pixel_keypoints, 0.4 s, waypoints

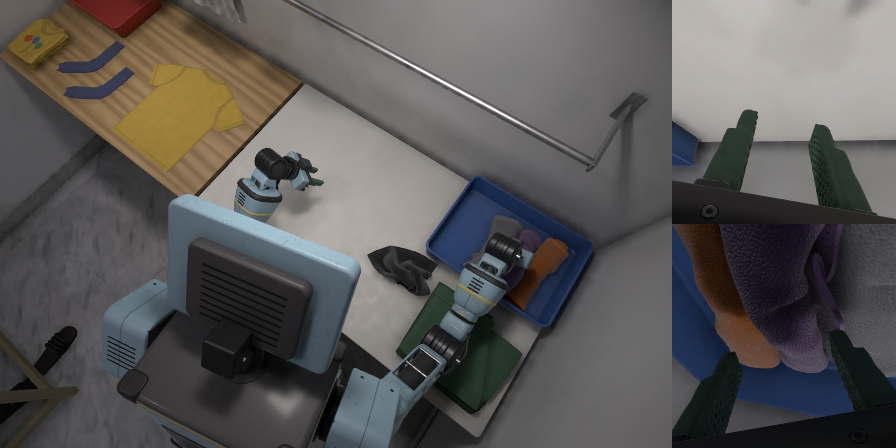R 553 99 1168, 56 16 81, -72 -38 57, 66. L -63 -153 1233, 57 7 82, -39 -85 34, 40. Base. Camera 1267, -5 -35 -94

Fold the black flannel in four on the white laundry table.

R673535452691550464663530459 L455418500 B500500500
